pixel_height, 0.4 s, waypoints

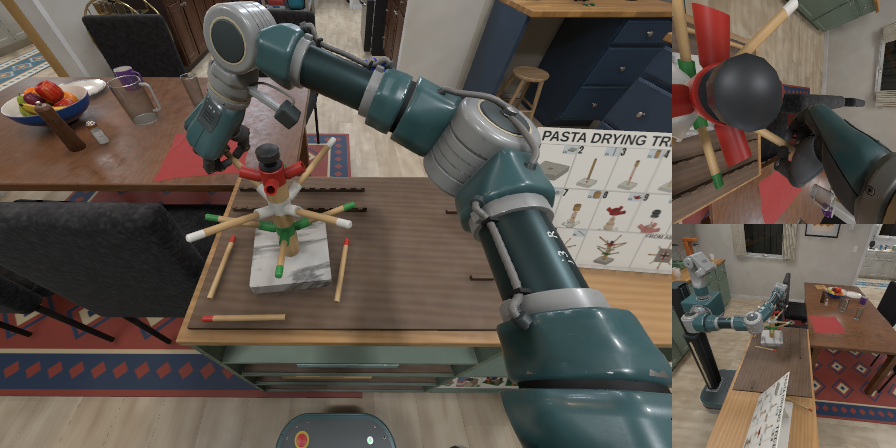R -199 302 411, -9 86 51, -73 29 -62, 1, tips 18 35 106, 19 57 107, 7 45 62, -10 42 56, -22 41 51. Base. Head 0 50. Camera 533, 0 77 64, 100 0 0

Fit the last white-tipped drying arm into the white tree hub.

R237165225500500501499t500506497i501494497m500500500r500500500l500500500 B500500500 E499500
